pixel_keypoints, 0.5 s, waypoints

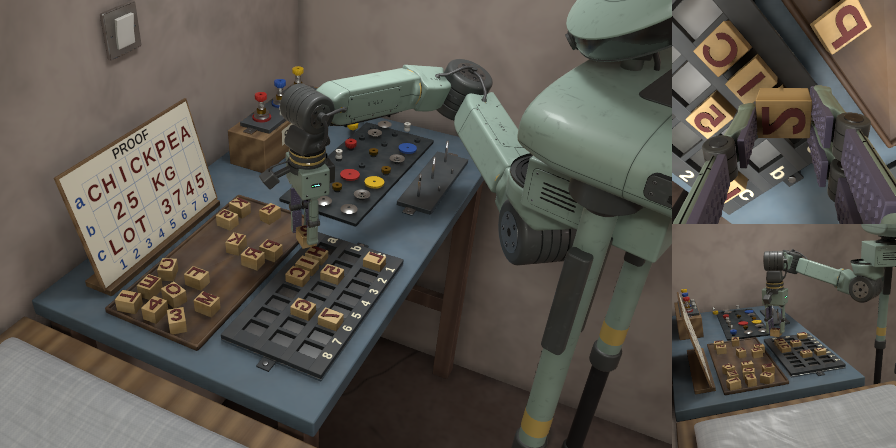R -53 8 1307, -2 81 59, -39 -55 74, 35. Base. Camera 852, 2 -82 -58

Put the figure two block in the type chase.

R505443494515532503493519486 B500500500
